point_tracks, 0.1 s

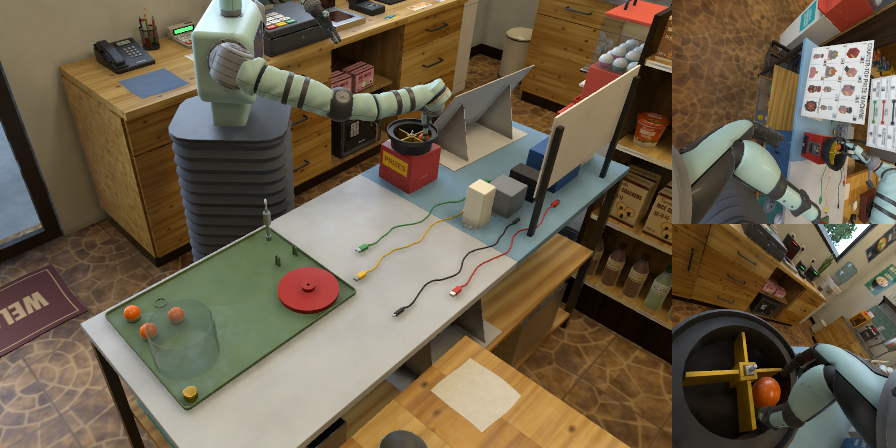R 286 -292 1812, -1 79 62, 17 -61 78, 32, tips 13 9 104, 13 69 106, 5 38 53. L -12 -684 1994, 34 64 -69, -38 -57 -73, 81, tips 13 10 103, 18 -89 104, 3 -90 105. Base. Camera 1063, 1 -79 -62
0: (428.9, 96.5, 1.738)
1: (424.2, 135.3, 1.792)
2: (424.9, 127.4, 1.832)
3: (0.013, 0.009, 0.104)
4: (0.013, 0.069, 0.106)
5: (0.005, 0.038, 0.053)
10: (320.6, 14.5, 2.076)
11: (326.0, 16.0, 1.957)
12: (337.2, 39.5, 2.030)
13: (0.013, 0.010, 0.103)
14: (0.018, -0.089, 0.104)
15: (0.003, -0.090, 0.105)
base: (0.000, 0.000, 0.000)

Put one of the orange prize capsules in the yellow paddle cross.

0: (428.9, 86.3, 1.710)
1: (424.4, 125.4, 1.768)
2: (425.6, 118.4, 1.803)
3: (0.013, 0.014, 0.104)
4: (0.013, 0.065, 0.105)
5: (0.005, 0.036, 0.062)
10: (320.6, 14.5, 2.076)
11: (326.0, 16.0, 1.957)
12: (337.2, 39.4, 2.030)
15: (0.003, -0.089, 0.105)
